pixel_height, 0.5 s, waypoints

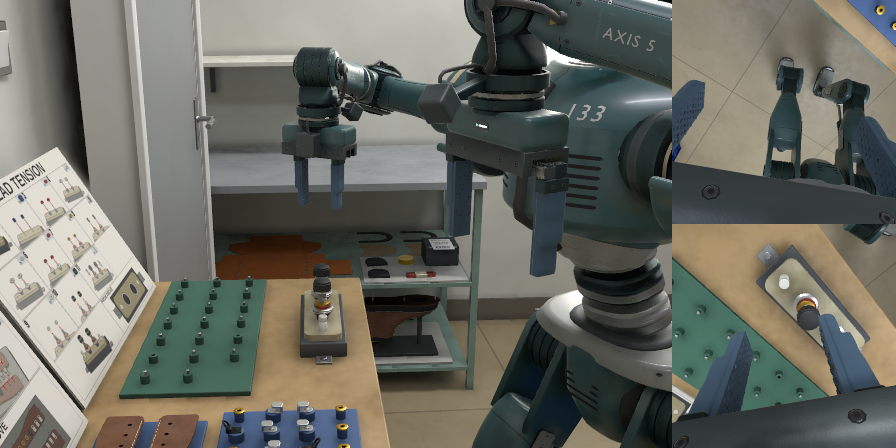R -29 321 1172, 0 100 -1, 89 0 -46, 50. L 145 217 646, 0 100 0, -44 0 90, 110. Base. Camera 518, 0 30 96, 100 1 0

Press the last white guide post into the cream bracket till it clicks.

R319193205500500500500 L497240300 B500500500
